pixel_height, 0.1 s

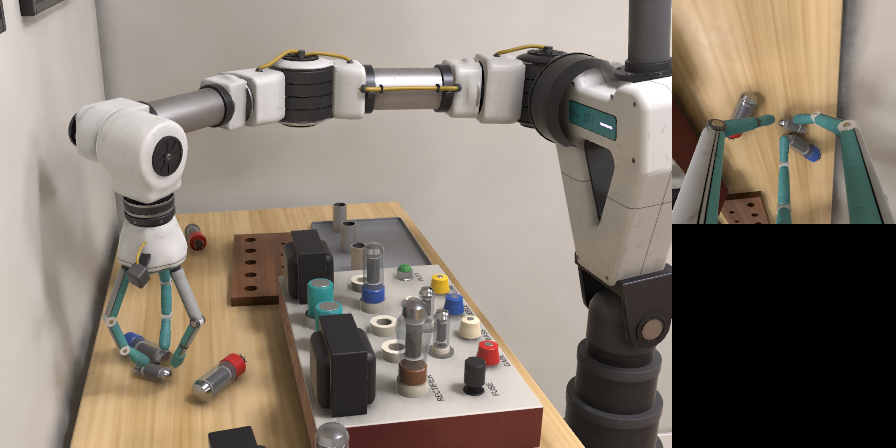R -233 518 933, -4 99 14, -87 -11 48, 32, tips 0 -23 200, 20 11 199, -19 11 199. Base. Camera 570, 0 34 94, 100 1 0

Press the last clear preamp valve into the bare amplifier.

R160352051500499500500t500500500i500500500m500500501 B500500500
